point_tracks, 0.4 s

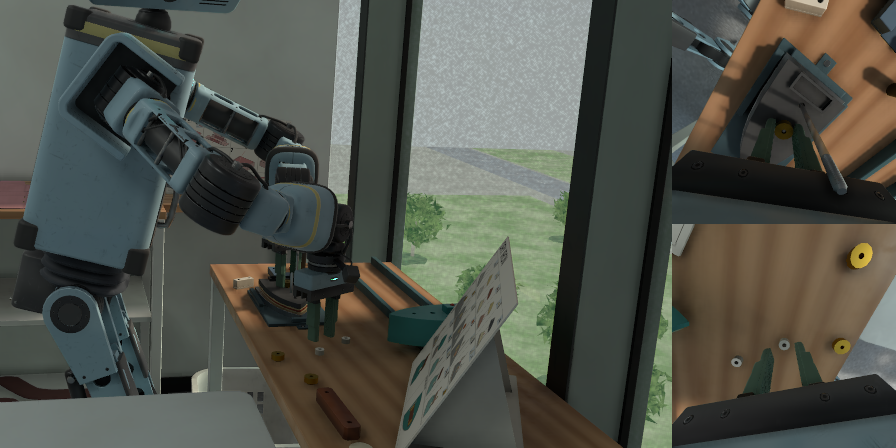R -27 198 1664, -6 97 21, -70 11 -71, 31. L -104 119 1938, -6 97 22, 77 -9 64, 25. Base. Camera 1394, 6 -97 -21
0: (324.2, 267.8, 1.639)
1: (330.1, 328.4, 1.682)
2: (310.5, 333.9, 1.647)
10: (289.3, 224.2, 1.913)
11: (294.5, 277.8, 1.953)
12: (277.8, 280.5, 1.924)
base: (0.000, 0.000, 0.000)

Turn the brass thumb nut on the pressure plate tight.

0: (324.1, 267.9, 1.639)
1: (330.0, 328.5, 1.682)
2: (310.4, 334.0, 1.647)
10: (289.2, 224.3, 1.913)
11: (295.4, 279.3, 1.943)
12: (277.0, 279.2, 1.934)
